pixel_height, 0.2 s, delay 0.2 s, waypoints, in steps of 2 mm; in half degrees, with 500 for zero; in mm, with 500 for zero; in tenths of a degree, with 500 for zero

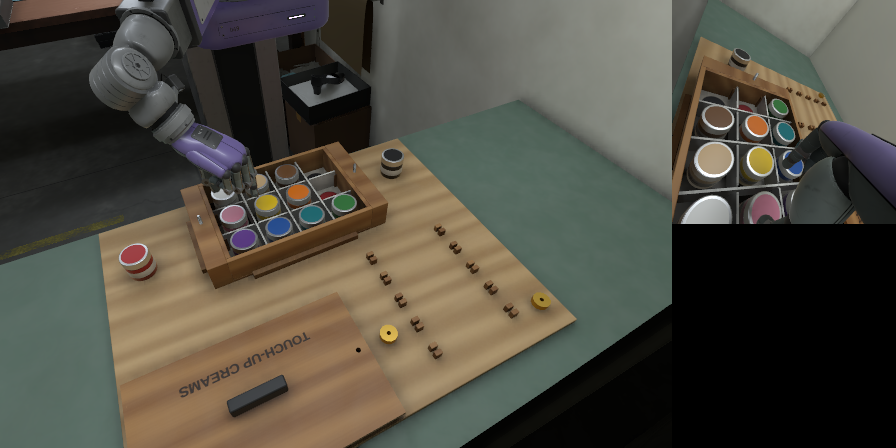R -178 466 492, 0 100 0, 99 0 -16, 33, tips 15 12 122, 15 83 123, 6 36 87, -9 31 78, -18 32 70. Base. Camera 1384, 0 75 66, 100 0 0

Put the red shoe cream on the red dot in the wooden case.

R233187459500500500499t500501500i500500500m500500500r500500500l500501501 B511388501
